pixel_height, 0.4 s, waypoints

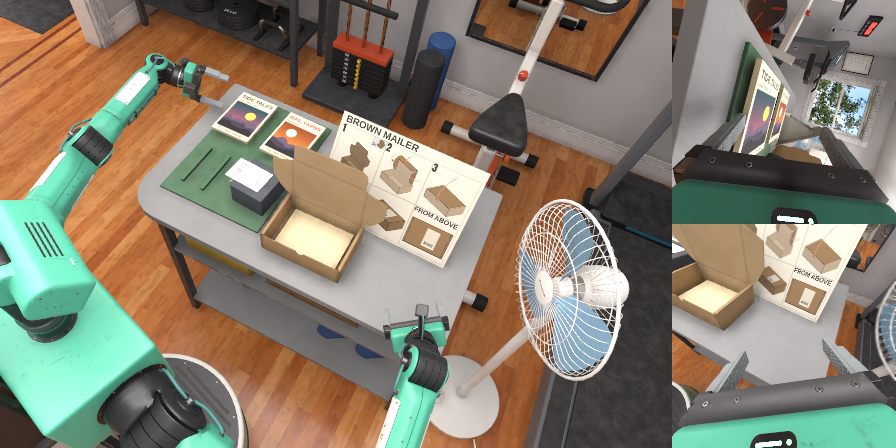R 254 1038 459, 7 55 83, 96 -26 9, 110. L -288 1097 1223, 96 27 -12, 27 -96 -3, 110. Base. Camera 1192, 6 83 55, 100 -7 0

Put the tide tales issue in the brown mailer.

R412309155 L225097074500500494500 B500500500
